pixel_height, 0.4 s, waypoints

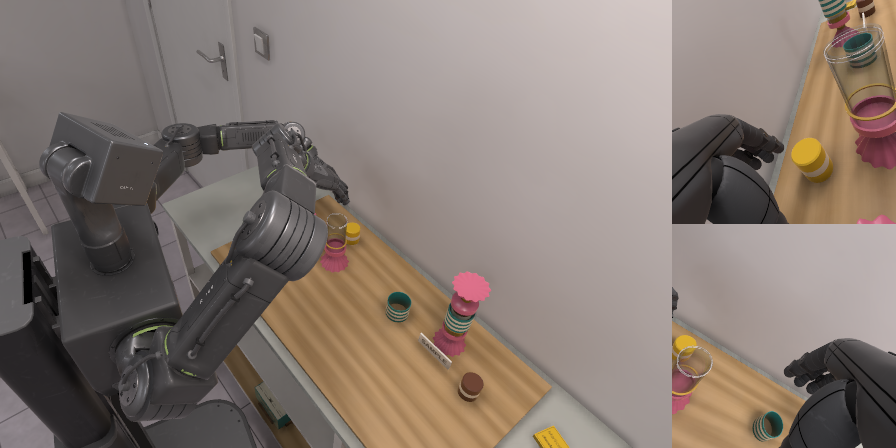R -6 665 757, 0 100 0, 89 0 45, 81, tips 13 -10 103, 18 89 104, 3 90 105, -11 90 102, -24 88 86. L 1 874 1020, 2 98 -19, -96 7 27, 81, tips 13 10 103, 18 -89 104, 3 -90 105, -11 -90 102, -24 -88 86. Base. Camera 1016, 3 69 72, 100 -4 0

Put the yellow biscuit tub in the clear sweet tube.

R319201352500500500500 L351214119522532499500 B500500500
